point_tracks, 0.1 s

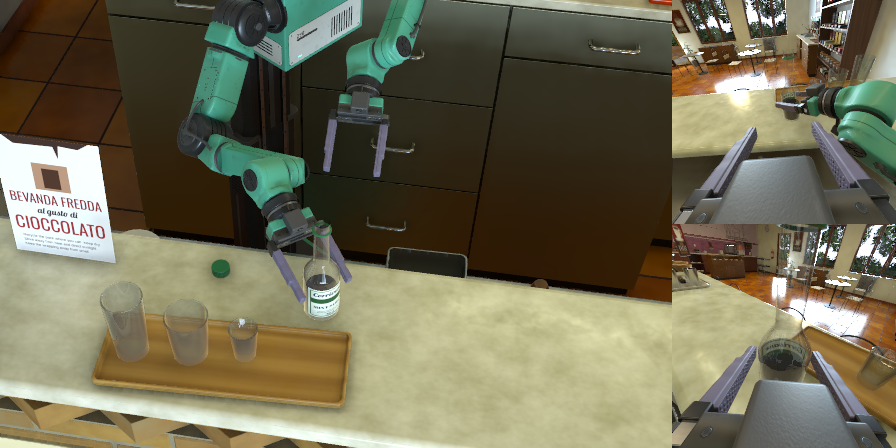R -22 105 1647, 47 83 -31, -86 35 -37, 80. L 29 -104 1735, -14 92 -37, -99 -11 9, 80. Camera 1328, 2 -70 -72
0: (290.6, 226.3, 1.684)
1: (347.1, 273.1, 1.666)
2: (296.9, 294.9, 1.629)
10: (359.7, 107.9, 1.779)
11: (324.0, 162.7, 1.739)
12: (378.6, 168.7, 1.730)

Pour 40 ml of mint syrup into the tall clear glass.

0: (292.9, 229.1, 1.679)
1: (349.7, 276.0, 1.660)
2: (299.4, 297.9, 1.624)
10: (359.5, 107.5, 1.779)
11: (323.8, 162.3, 1.740)
12: (378.3, 168.2, 1.731)
